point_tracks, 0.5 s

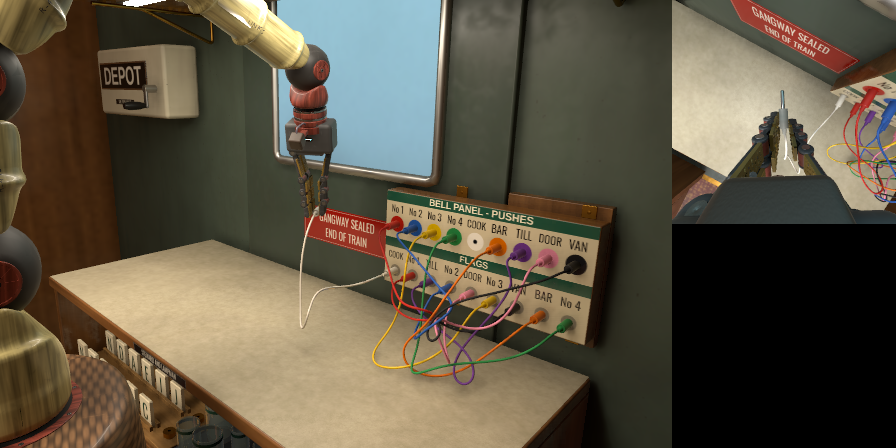R -41 -39 1074, 4 88 46, 97 8 -22, 14. Base. Camera 486, 1 -97 -25
0: (311.5, 149.0, 1.018)
1: (307.1, 203.7, 1.078)
2: (322.9, 204.8, 1.070)
base: (0.000, 0.000, 0.000)

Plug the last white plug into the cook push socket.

0: (367.6, 144.8, 0.911)
1: (367.6, 206.5, 0.968)
2: (377.4, 207.8, 0.958)
